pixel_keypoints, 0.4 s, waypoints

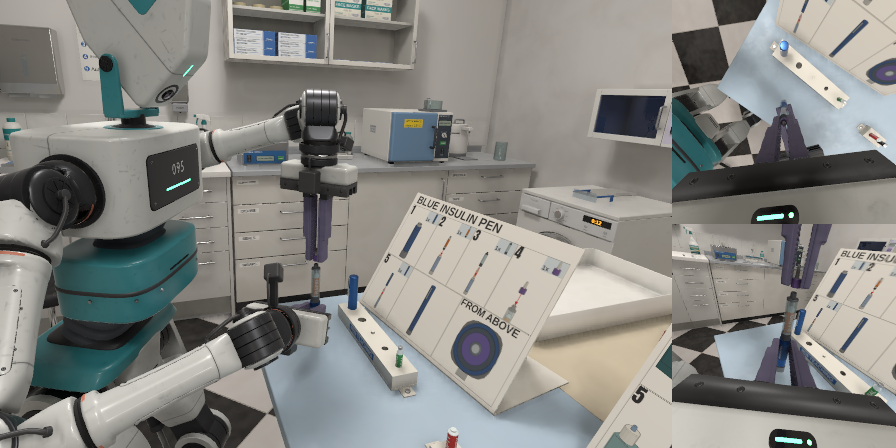R -43 164 807, 24 5 97, 96 11 -25, 19. L -36 54 781, -4 96 29, 91 15 -38, 12. Base. Camera 489, 4 -95 -30

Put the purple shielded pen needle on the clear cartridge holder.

R455642500472624497481627503 L481450501487546502473542499 B500500500
